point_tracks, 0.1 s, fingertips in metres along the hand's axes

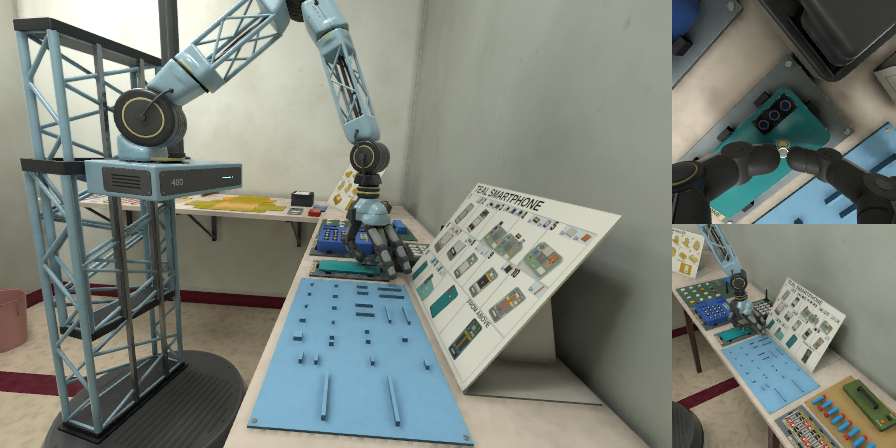R 77 102 846, -4 98 20, 67 17 -72, 5, tips 0 -16 158, 30 116 164, 0 12 160, -30 116 164. Camera 314, 6 -97 -22
0: (365.8, 217.2, 0.822)
1: (360.0, 259.5, 0.855)
2: (366.8, 261.9, 0.838)
3 thumb: (0.000, -0.016, 0.158)
4 index: (0.030, 0.116, 0.164)
5 middle: (0.000, 0.012, 0.160)
6 ring: (-0.030, 0.116, 0.164)

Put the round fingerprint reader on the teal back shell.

0: (365.8, 218.1, 0.822)
1: (360.3, 260.5, 0.855)
2: (366.4, 262.7, 0.839)
3 thumb: (0.000, -0.015, 0.157)
5 middle: (0.000, 0.011, 0.159)
